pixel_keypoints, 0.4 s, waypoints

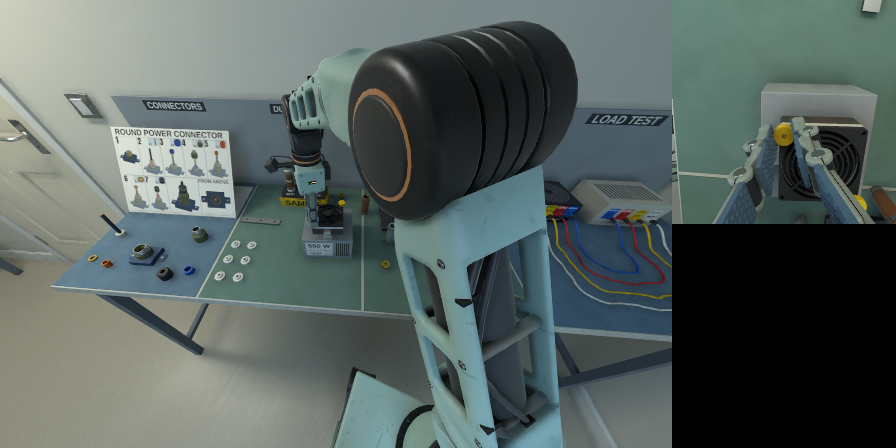R -66 -17 627, -1 70 72, -27 -69 67, 19. Camera 589, 0 -69 -72

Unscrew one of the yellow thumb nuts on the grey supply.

R472436501481492516471487488
